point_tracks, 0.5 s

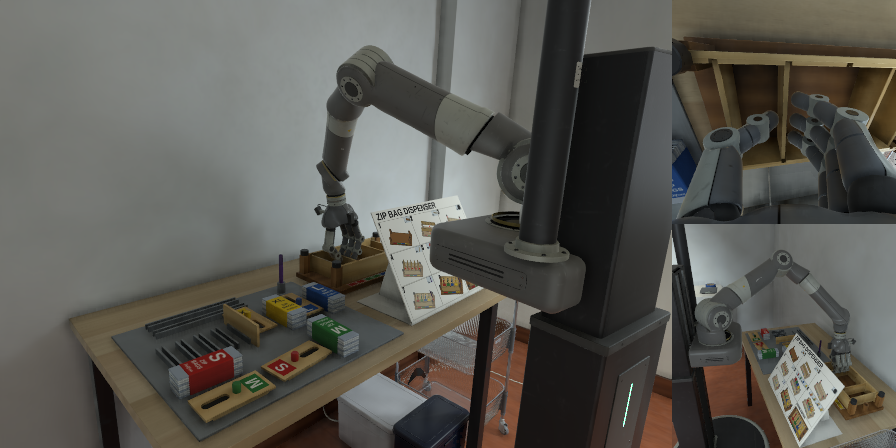R 23 99 1358, 12 93 35, 73 -32 60, 14, tips 0 -19 176, 30 18 179, 0 18 178, -30 17 178. Base. Camera 493, 2 -97 -24
0: (337.8, 218.9, 1.316)
1: (338.2, 255.7, 1.347)
2: (345.8, 251.9, 1.368)
3: (0.000, -0.019, 0.176)
4: (0.030, 0.018, 0.179)
5: (0.000, 0.018, 0.178)
6: (-0.030, 0.017, 0.178)
base: (0.000, 0.000, 0.000)

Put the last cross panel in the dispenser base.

0: (324.9, 205.5, 1.238)
1: (325.2, 244.9, 1.269)
2: (333.6, 241.1, 1.290)
4: (0.030, 0.018, 0.178)
5: (0.000, 0.019, 0.178)
